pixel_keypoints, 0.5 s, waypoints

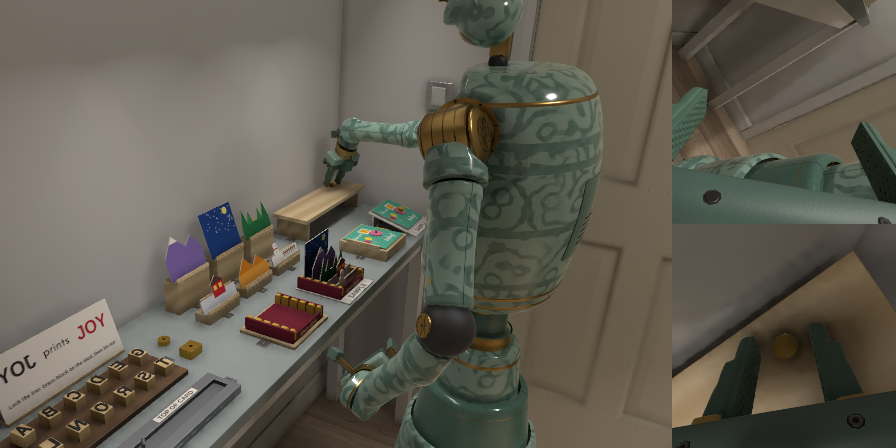R -12 -141 2013, -31 71 63, 76 -21 61, 38. L 78 305 1372, 12 -12 99, 79 -59 -17, 110. Base. Camera 1508, 4 -93 -37

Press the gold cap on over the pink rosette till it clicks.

R507393501493436505498435495 L530729500556675500511723500 B500500500
